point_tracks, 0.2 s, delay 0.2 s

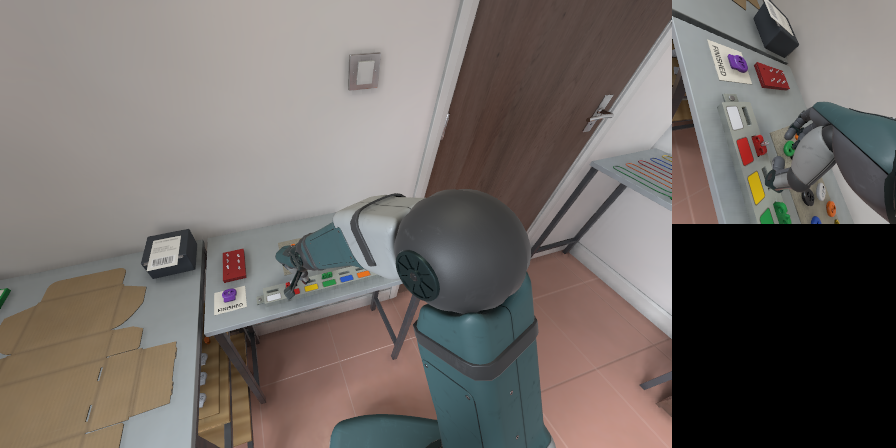R -110 137 763, 12 61 78, -73 -47 49, 19, tips 17 24 107, 17 71 108, 7 44 72. Base. Head 7 44. Camera 683, 0 -72 -69
0: (283.2, 249.4, 0.669)
1: (299.7, 276.9, 0.753)
2: (290.3, 269.0, 0.772)
3: (0.017, 0.024, 0.107)
4: (0.017, 0.071, 0.108)
5: (0.007, 0.044, 0.072)
base: (0.000, 0.000, 0.000)
head: (0.124, 0.767)

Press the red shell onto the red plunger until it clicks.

0: (317.0, 232.8, 0.698)
1: (330.6, 261.8, 0.779)
2: (321.7, 253.0, 0.802)
3: (0.017, 0.022, 0.107)
4: (0.017, 0.072, 0.107)
5: (0.007, 0.044, 0.074)
